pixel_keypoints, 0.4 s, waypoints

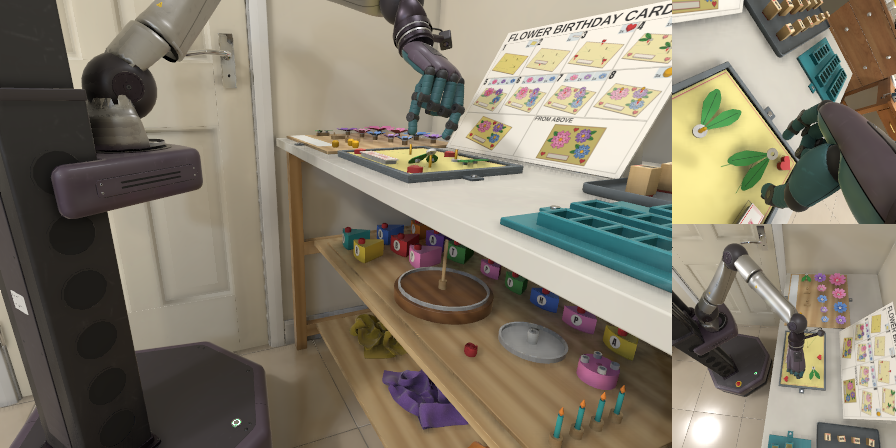R 155 -157 636, -17 96 22, 57 28 -77, 39, tips 15 10 124, 15 84 125, 7 44 75, -10 40 66, -22 39 60. Base. Camera 901, 0 -95 -31

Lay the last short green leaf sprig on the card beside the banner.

R604253550576356481609358516t500501500i500500499r500500500l500500500 B500500500
